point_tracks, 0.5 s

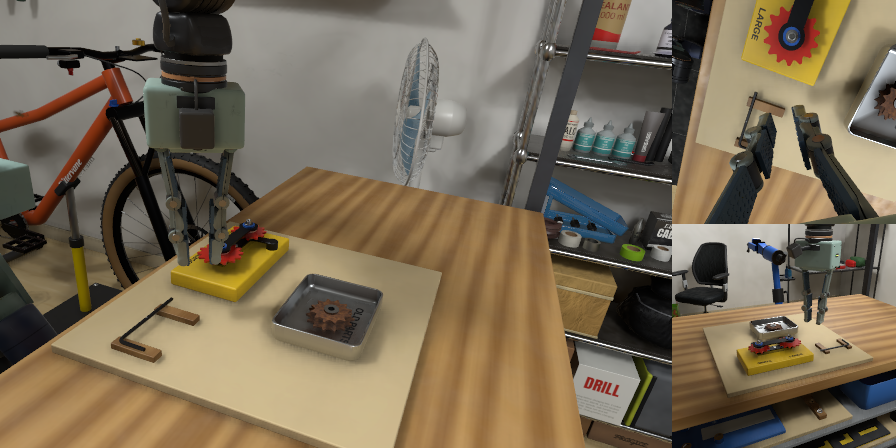R -159 24 554, -9 91 40, 95 -3 30, 22. Base. Camera 372, 10 -91 -41
0: (195.4, 142.8, 0.506)
1: (179.1, 244.5, 0.548)
2: (216.6, 242.8, 0.560)
base: (0.000, 0.000, 0.000)

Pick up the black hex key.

0: (185.3, 161.6, 0.492)
1: (177.8, 271.6, 0.522)
2: (198.9, 255.4, 0.559)
